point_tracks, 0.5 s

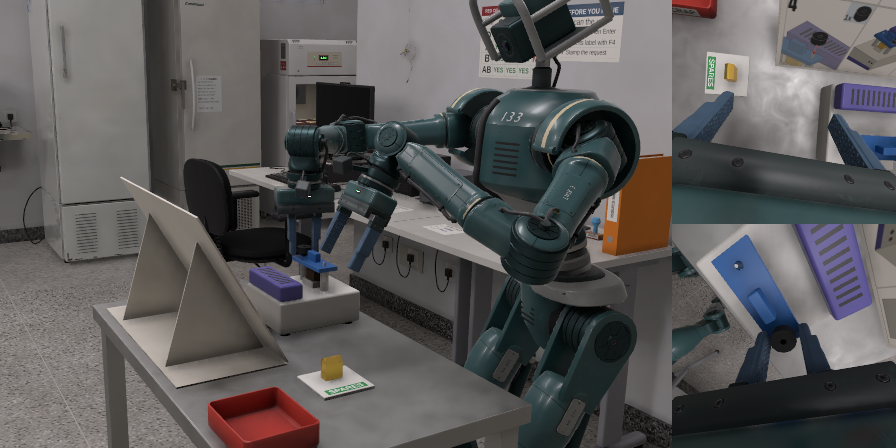R -63 46 1488, -1 97 23, -97 4 -23, 33. L 9 51 1274, -45 89 2, -39 -22 90, 110. Base. Camera 503, 1 -98 -22
0: (303.3, 186.4, 1.461)
1: (316.3, 246.0, 1.495)
2: (289.7, 247.2, 1.482)
10: (372.4, 189.3, 1.272)
11: (325.5, 243.8, 1.332)
12: (356.2, 263.3, 1.216)
base: (0.000, 0.000, 0.000)

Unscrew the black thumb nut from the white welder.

0: (303.9, 186.4, 1.462)
1: (313.3, 247.1, 1.487)
2: (293.5, 246.2, 1.490)
